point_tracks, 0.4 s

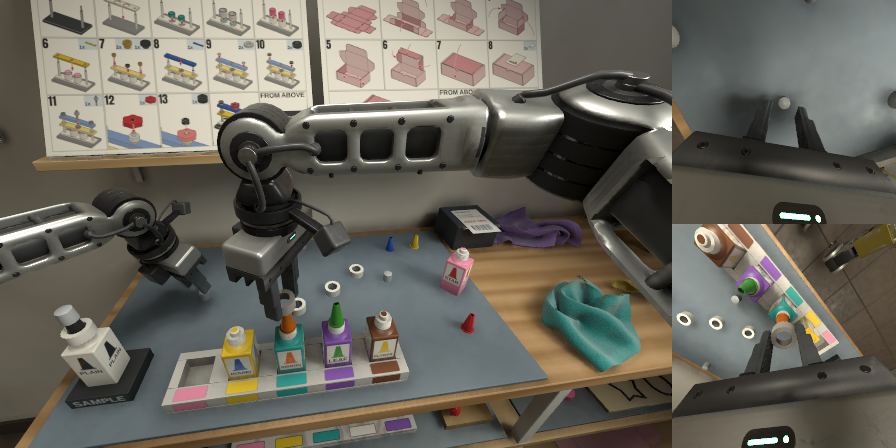R -72 100 367, 0 85 53, -38 49 -79, 32. L -283 120 554, 11 66 75, 93 20 -32, 33. Base. Camera 452, 0 -85 -53
0: (270.5, 221.5, 0.303)
1: (291.1, 284.9, 0.387)
2: (270.3, 312.6, 0.346)
10: (159.8, 247.5, 0.464)
11: (205.1, 286.2, 0.545)
12: (184.9, 279.1, 0.562)
base: (0.000, 0.000, 0.000)

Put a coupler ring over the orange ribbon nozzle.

0: (274.3, 235.6, 0.315)
1: (293.5, 295.8, 0.396)
2: (273.9, 319.8, 0.361)
10: (159.9, 247.5, 0.464)
11: (205.2, 286.3, 0.545)
12: (185.0, 279.1, 0.562)
